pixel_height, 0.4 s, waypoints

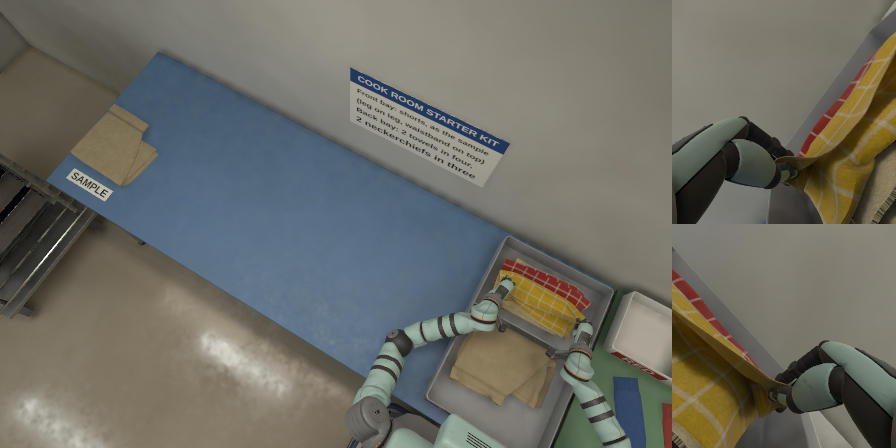R 754 1609 236, 27 85 46, 41 -53 74, 0, tips 15 39 103, 18 45 106, 4 32 102. L 532 1608 371, 27 85 46, -58 52 -63, 0, tips 13 -39 104, 19 -42 105, 4 -36 104. Base. Camera 1707, -2 94 34, 100 2 0

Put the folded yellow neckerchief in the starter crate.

R576326094500500500500t502530481i497474486m501494496 L502286095500500500500t505468479i495525485m502510493 B500500500
